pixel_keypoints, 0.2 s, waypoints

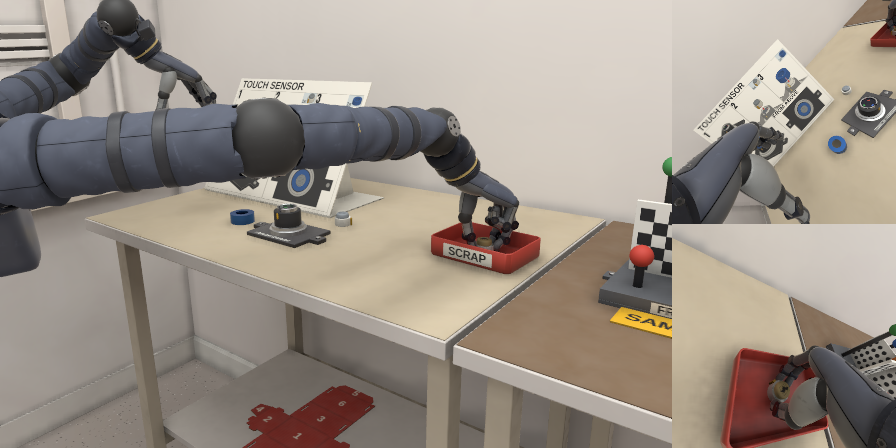R 249 31 988, 2 95 30, 95 -12 29, 25, tips 15 26 124, 24 66 126, 6 65 125, -10 43 56, -22 42 51. L -302 -214 1190, 3 95 30, -82 19 -53, 96, tips 15 12 123, 21 -106 124, 4 -106 125, -13 -107 122, -28 -104 102. Base. Camera 1209, -3 -95 -30

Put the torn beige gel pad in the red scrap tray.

R650424501634532500659526501t500498500i500502500m500502500r500499500l501500500 L344249500 B500500500
